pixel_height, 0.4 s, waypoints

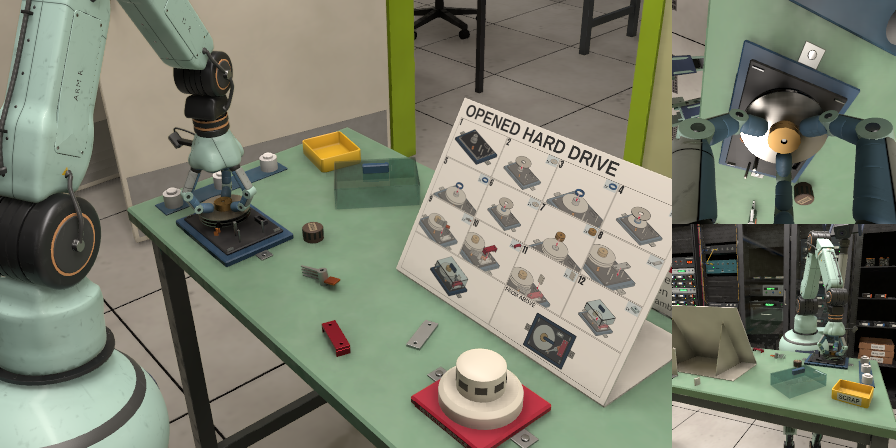R -244 708 1256, 0 100 0, 88 0 47, 36, tips 0 -26 132, 22 13 132, -23 13 132. Base. Camera 748, -3 51 86, 100 6 0

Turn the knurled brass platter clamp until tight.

R223205044500500500504t500499501i502501501m498501501
